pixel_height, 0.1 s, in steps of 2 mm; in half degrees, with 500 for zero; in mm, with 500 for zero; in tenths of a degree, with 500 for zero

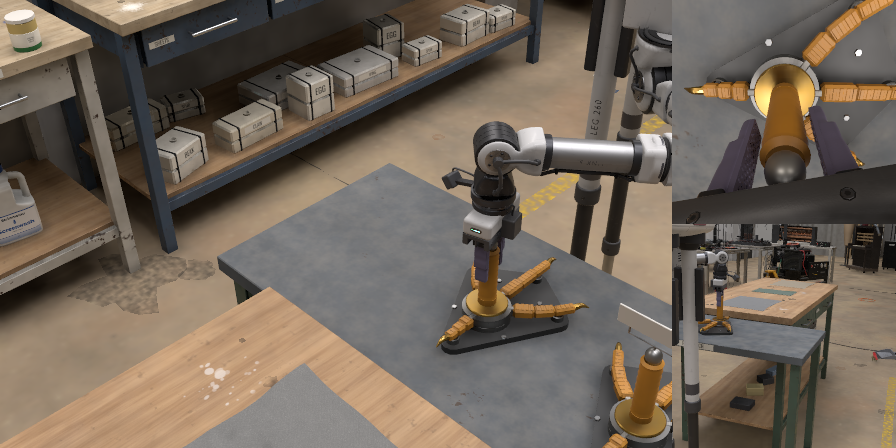R 200 889 1110, 0 100 0, 56 0 83, 43. Base. Camera 1875, -3 58 81, 100 6 0

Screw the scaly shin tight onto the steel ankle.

R488264493500441500500 B500500500
